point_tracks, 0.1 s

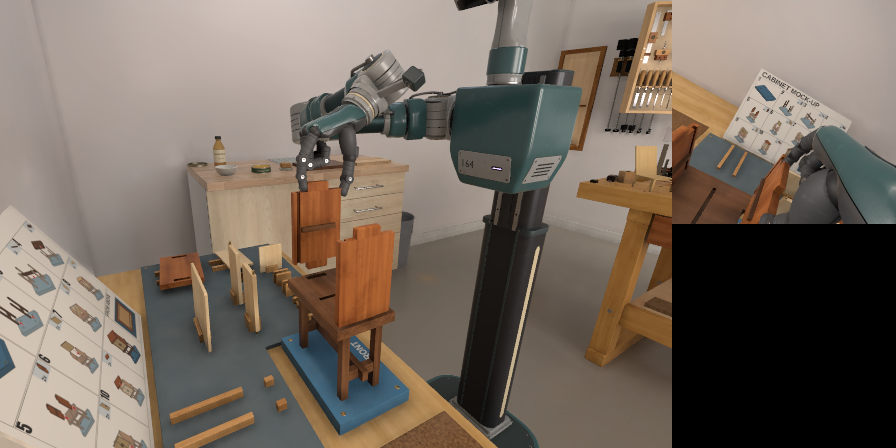R -21 -62 550, -12 99 8, -86 -6 -51, 38, tips 15 9 125, 14 80 125, 6 45 63, -11 43 56, -22 42 50. Base. Camera 418, 2 -95 -32
0: (330.5, 107.2, 0.541)
1: (337.4, 186.0, 0.565)
2: (305.4, 181.8, 0.536)
3: (0.015, 0.009, 0.125)
4: (0.014, 0.080, 0.125)
5: (0.006, 0.045, 0.063)
6: (-0.011, 0.043, 0.056)
7: (-0.022, 0.042, 0.050)
base: (0.000, 0.000, 0.000)

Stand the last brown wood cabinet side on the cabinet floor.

0: (330.5, 112.2, 0.543)
1: (333.4, 190.0, 0.563)
2: (309.9, 187.0, 0.542)
3: (0.016, 0.036, 0.121)
4: (0.017, 0.053, 0.120)
6: (-0.011, 0.044, 0.055)
